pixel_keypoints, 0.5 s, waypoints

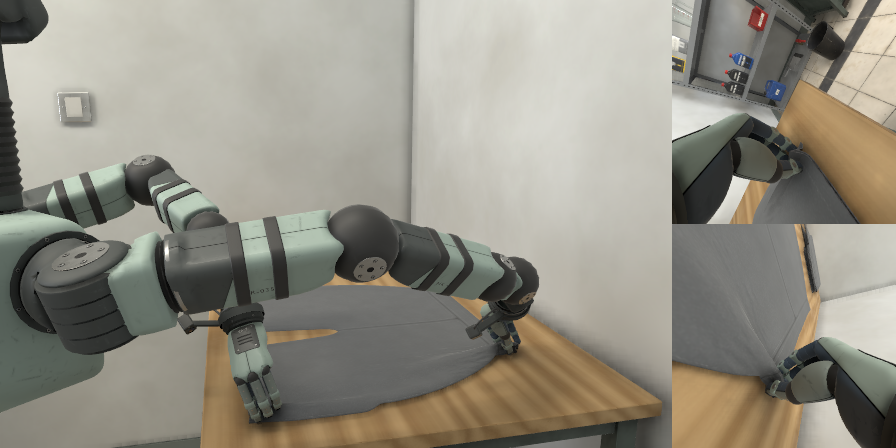R 297 214 957, 37 87 34, -20 -28 94, 2, tips 12 31 106, 17 48 105, 3 43 107, -11 39 102. L -105 259 758, 27 93 23, -19 -18 96, 4, tips 11 -29 106, 18 -49 106, 3 -42 107, -10 -38 103. Base. Camera 419, -1 -98 -20

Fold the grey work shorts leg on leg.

R648600501669687503665680498t505536481i499480492m502486493r500500500 L398665503424773501425784507t503482494i499513497m501507496r500499500 B500500500
